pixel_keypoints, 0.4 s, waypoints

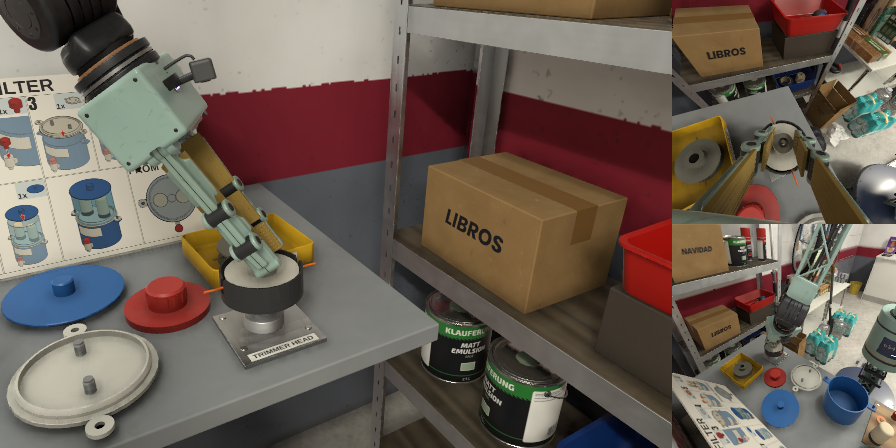R -92 27 663, 55 75 37, 3 42 -91, 37. Camera 423, 1 -91 -42

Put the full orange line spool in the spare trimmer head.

R361421503426523494423549511
